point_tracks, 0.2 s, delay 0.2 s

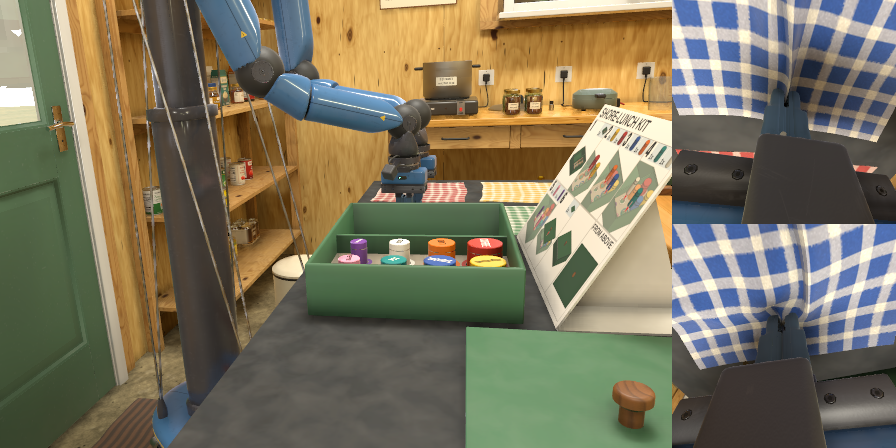R 155 -2 1261, 5 96 27, 96 3 -28, 5. L 203 -49 1418, 5 96 27, -96 -3 28, 2. Base. Camera 357, -5 -96 -27
0: (403.2, 169.0, 1.229)
1: (398.6, 221.8, 1.265)
2: (409.5, 222.1, 1.258)
10: (414.9, 156.4, 1.386)
11: (411.0, 203.6, 1.421)
12: (419.8, 203.8, 1.415)
base: (0.000, 0.000, 0.000)

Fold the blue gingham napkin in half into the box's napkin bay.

0: (403.4, 167.3, 1.228)
1: (399.3, 220.2, 1.263)
2: (408.8, 220.5, 1.257)
10: (415.0, 155.7, 1.385)
11: (410.8, 202.9, 1.421)
12: (420.0, 203.1, 1.414)
